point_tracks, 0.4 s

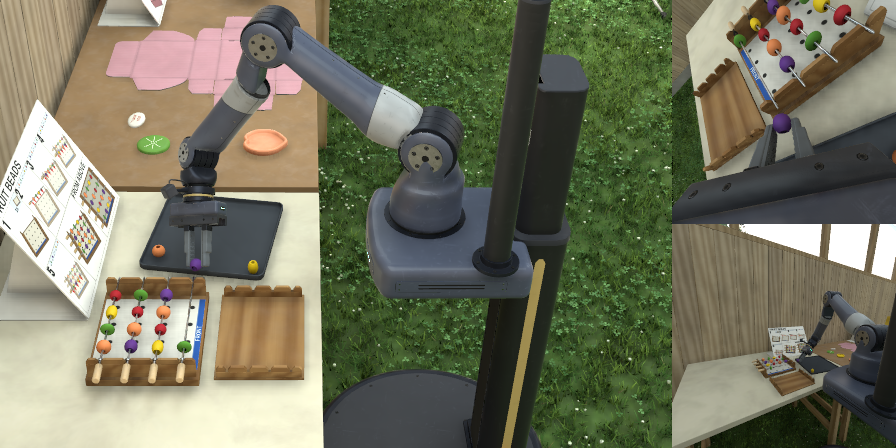R -285 76 2077, 1 99 -11, -94 5 34, 23. Base. Camera 1376, 2 -80 -60
0: (197.3, 202.4, 2.091)
1: (206.1, 259.7, 2.070)
2: (187.5, 260.4, 2.085)
base: (0.000, 0.000, 0.000)

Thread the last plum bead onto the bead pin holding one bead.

0: (195.9, 207.3, 2.094)
1: (199.6, 264.8, 2.077)
2: (190.0, 264.8, 2.079)
